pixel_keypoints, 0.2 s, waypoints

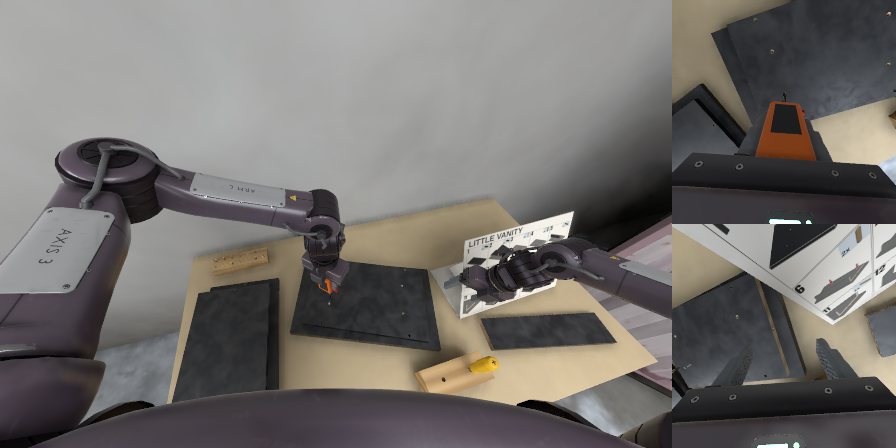R 374 202 668, -25 48 84, 90 44 1, 80. L -25 160 631, 1 62 79, 88 37 -31, 42. Base. Head 0 50. Camera 1570, 0 -64 -77

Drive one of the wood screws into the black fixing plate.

R657583501610589501637609500 L488551497499589500483576495 B500500500
